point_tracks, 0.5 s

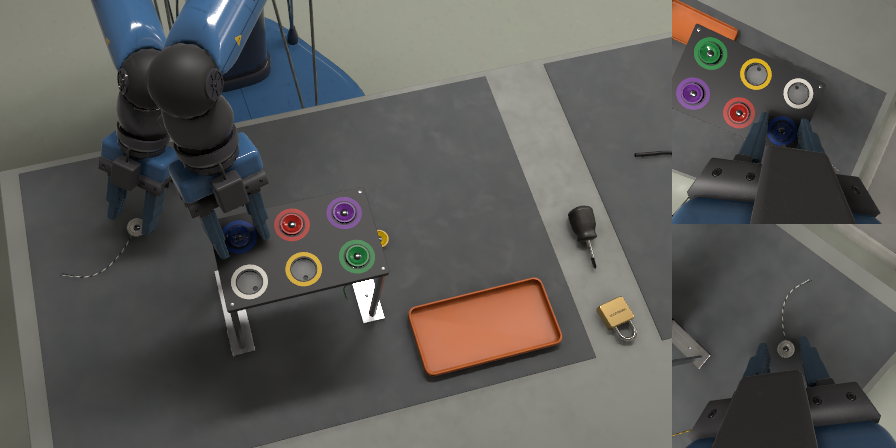R -287 -12 1182, -24 76 60, -90 -40 14, 44. L -115 14 1004, 18 71 68, -88 43 -22, 44. Camera 1128, 3 -40 -91
0: (140.8, 145.5, 1.110)
1: (152.0, 223.9, 1.178)
2: (112.4, 205.7, 1.187)
10: (211.6, 157.6, 0.922)
11: (215.2, 245.8, 0.997)
12: (263.0, 223.0, 1.011)

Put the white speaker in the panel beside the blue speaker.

0: (140.2, 156.7, 1.125)
1: (149.4, 232.7, 1.193)
2: (114.0, 216.3, 1.201)
10: (211.6, 157.7, 0.922)
11: (215.2, 245.8, 0.997)
12: (263.0, 223.1, 1.011)
